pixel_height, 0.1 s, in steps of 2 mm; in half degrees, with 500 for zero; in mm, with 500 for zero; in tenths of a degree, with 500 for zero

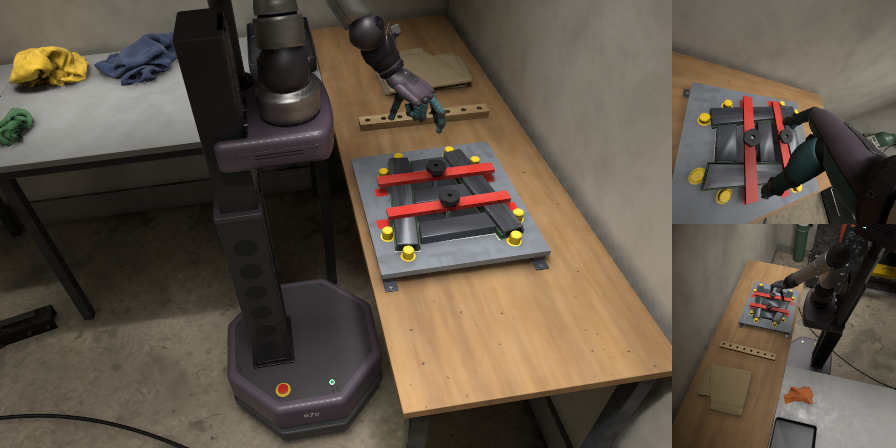R 147 721 1078, 0 100 1, 91 0 -43, 96, tips 15 -12 123, 24 102 125, 6 106 126, -10 40 66, -21 39 59. Base. Camera 1804, -4 70 72, 100 6 0

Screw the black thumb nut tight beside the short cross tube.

done
